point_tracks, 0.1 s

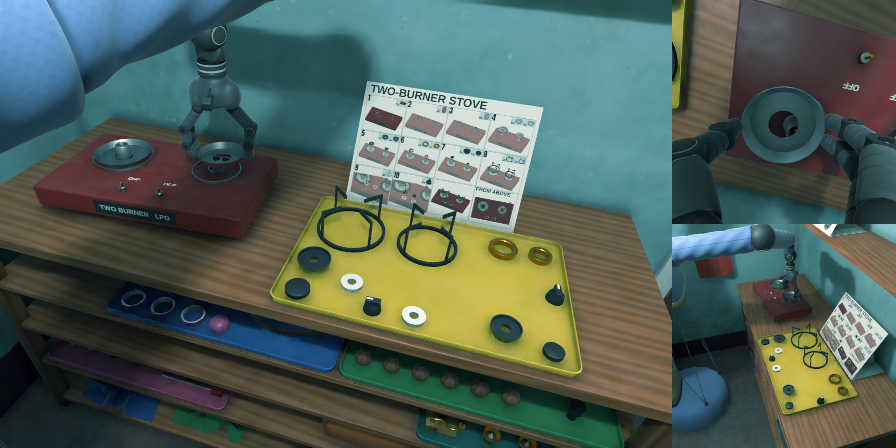R -271 -177 1070, -6 79 61, -100 -7 -1, 105, tips 0 -66 177, 15 61 178, -15 62 178. Base. Camera 677, 5 -79 -61
0: (214.4, 99.0, 0.997)
1: (246.2, 149.6, 1.070)
2: (193.2, 146.0, 1.069)
3: (0.000, -0.066, 0.177)
4: (0.015, 0.061, 0.178)
5: (-0.015, 0.062, 0.178)
base: (0.000, 0.000, 0.000)

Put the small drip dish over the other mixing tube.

0: (208.5, 97.3, 1.006)
1: (237.0, 147.5, 1.079)
2: (190.8, 144.1, 1.078)
3: (0.000, -0.060, 0.176)
4: (0.015, 0.057, 0.178)
5: (-0.015, 0.056, 0.179)
base: (0.000, 0.000, 0.001)
